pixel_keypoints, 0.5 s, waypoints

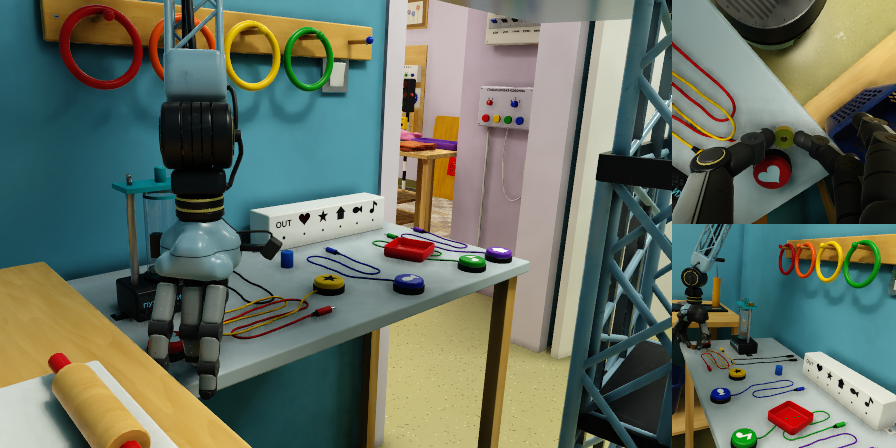R -175 161 745, -2 97 24, -6 24 -97, 22, tips 0 -24 175, 30 95 176, 0 22 177, -30 95 176. Camera 370, 3 -97 -25

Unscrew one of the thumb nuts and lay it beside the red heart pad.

R366550501374666504364690497t500496500i500500500m500503500r500500500
